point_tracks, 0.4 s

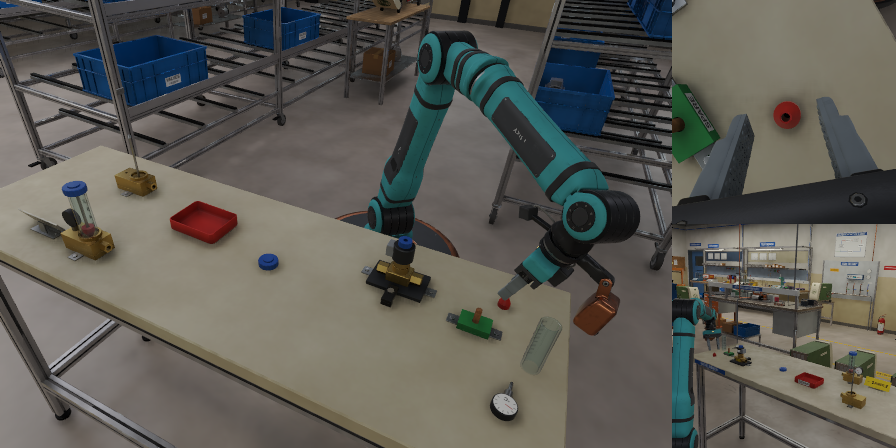R 346 122 844, -31 60 74, 71 -37 60, 48. Base. Camera 620, 5 -82 -57
0: (553.6, 251.7, 0.755)
1: (503.3, 293.3, 0.823)
2: (519.3, 277.6, 0.864)
base: (0.000, 0.000, 0.000)

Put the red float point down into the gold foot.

0: (551.7, 255.6, 0.761)
1: (501.9, 296.6, 0.829)
2: (517.9, 280.8, 0.870)
